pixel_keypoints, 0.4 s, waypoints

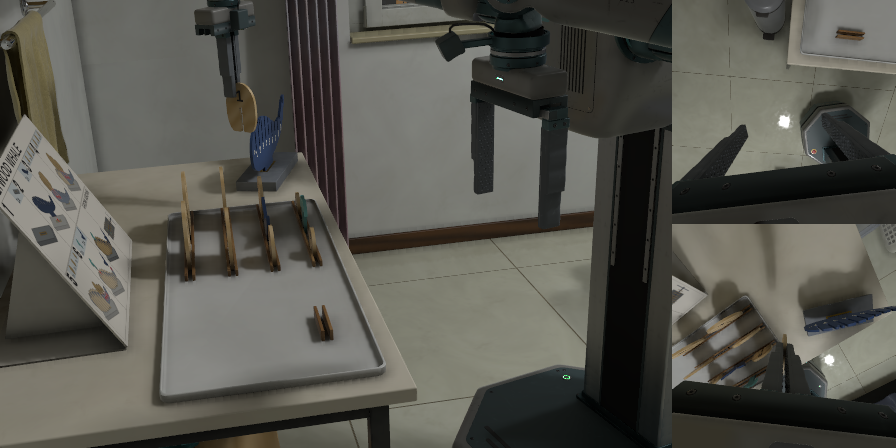R -206 -266 1729, 6 93 36, 53 -33 78, 5. L 217 -30 1057, 5 93 37, -39 -32 86, 128. Base. Camera 1353, -5 -93 -36

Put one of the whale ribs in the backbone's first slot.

R397196545401284545404281544 L678318500 B500500500
